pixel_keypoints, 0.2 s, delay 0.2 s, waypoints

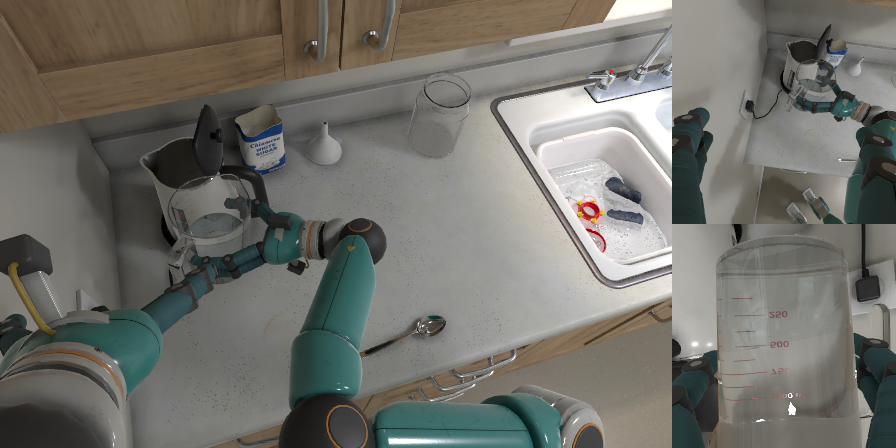R -187 15 748, -96 -6 27, -22 76 -61, 108, tips 0 -64 145, 12 60 147, -12 62 147. L -181 68 384, -28 -14 95, 92 -31 22, 126, tips 0 76 146, 12 -74 147, -12 -74 147. Camera 882, 4 -50 -86

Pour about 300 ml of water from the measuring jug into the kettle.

R402527477349480475315560479t500530502i500473501m500474501 L245718504367578502186672503t500499500i500500500m500501500
